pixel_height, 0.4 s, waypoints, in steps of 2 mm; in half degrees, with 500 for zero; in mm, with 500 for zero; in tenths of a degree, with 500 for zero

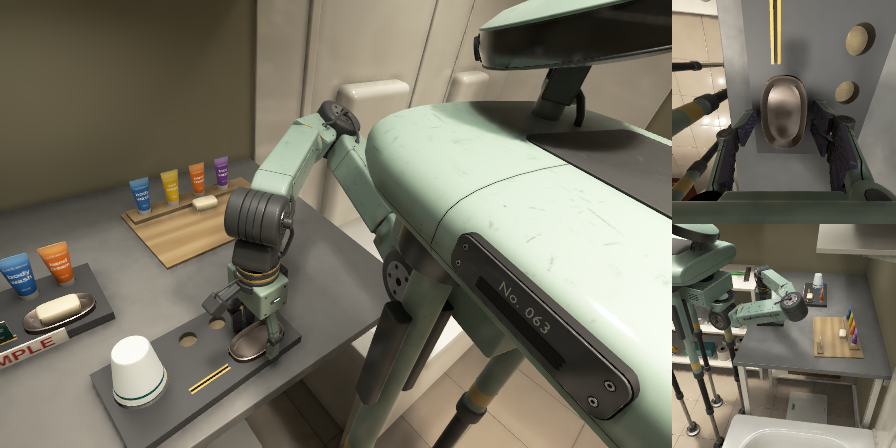R -60 529 389, 1 100 0, -73 0 69, 70. Base. Camera 1408, 8 58 81, 99 -14 0

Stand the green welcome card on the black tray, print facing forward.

R256330443500500500501
